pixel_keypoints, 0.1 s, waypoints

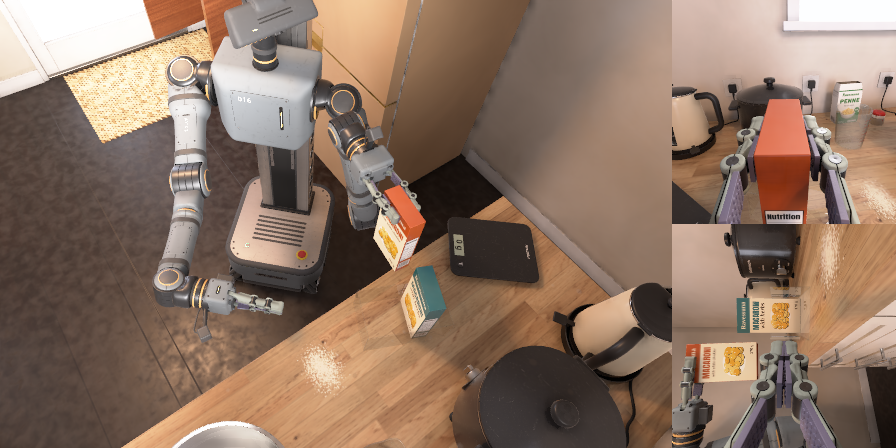R -131 179 963, 98 19 3, -12 51 85, 0. L 128 -28 861, 46 77 -45, -89 36 -29, 35. Camera 988, 6 -52 -85

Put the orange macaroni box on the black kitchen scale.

R384607501439620501439625501 L546407519582470533598451536
